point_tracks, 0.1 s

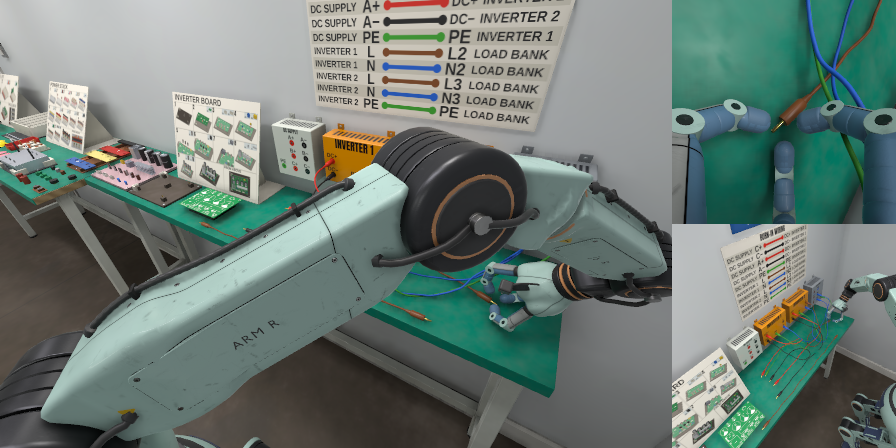R 312 150 627, -34 39 86, 41 -76 50, 26, tips 0 -21 133, 18 10 132, -18 11 133. Camera 519, -6 -81 -58
0: (548.0, 285.6, 0.524)
1: (490.7, 309.1, 0.615)
2: (494.4, 288.7, 0.639)
3: (0.000, -0.021, 0.133)
4: (0.018, 0.010, 0.132)
5: (-0.018, 0.011, 0.133)

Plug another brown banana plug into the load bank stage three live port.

0: (536.5, 279.9, 0.537)
1: (482.2, 303.6, 0.628)
2: (486.0, 284.2, 0.651)
3: (0.000, -0.020, 0.133)
4: (0.017, 0.010, 0.132)
5: (-0.017, 0.010, 0.133)
